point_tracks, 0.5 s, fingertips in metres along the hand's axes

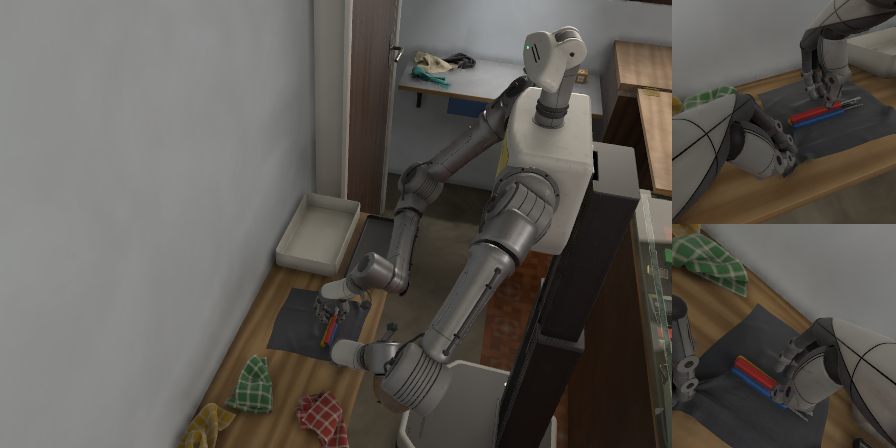R -11 268 1697, 0 75 66, -98 -14 15, 18, tips 16 33 134, 25 68 136, 6 68 135, -12 69 131. L 32 358 1629, 6 40 91, 96 23 -17, 0, tips 18 -46 133, 26 -56 136, 6 -54 135, -11 -55 131. Base. Camera 1371, 1 -75 -66
0: (331.2, 289.0, 1.618)
1: (337.8, 319.0, 1.694)
2: (324.6, 316.8, 1.700)
3 thumb: (0.016, 0.033, 0.134)
4 index: (0.025, 0.068, 0.136)
5 middle: (0.006, 0.068, 0.135)
6 ring: (-0.012, 0.069, 0.131)
10: (344.8, 345.3, 1.519)
11: (350.4, 355.9, 1.627)
12: (343.3, 354.0, 1.630)
13 thumb: (0.018, -0.046, 0.133)
14 index: (0.026, -0.056, 0.136)
15 middle: (0.006, -0.054, 0.135)
16 ring: (-0.011, -0.055, 0.131)
base: (0.000, 0.000, 0.000)

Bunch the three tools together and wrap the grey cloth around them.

0: (344.9, 276.6, 1.647)
1: (353.1, 307.0, 1.723)
2: (335.6, 304.1, 1.730)
3 thumb: (0.015, 0.027, 0.134)
4 index: (0.025, 0.075, 0.136)
5 middle: (0.006, 0.075, 0.135)
6 ring: (-0.012, 0.075, 0.131)
10: (344.9, 345.1, 1.519)
11: (350.5, 355.8, 1.627)
12: (343.4, 353.8, 1.631)
13 thumb: (0.019, -0.050, 0.132)
14 index: (0.025, -0.054, 0.135)
16 ring: (-0.011, -0.056, 0.132)
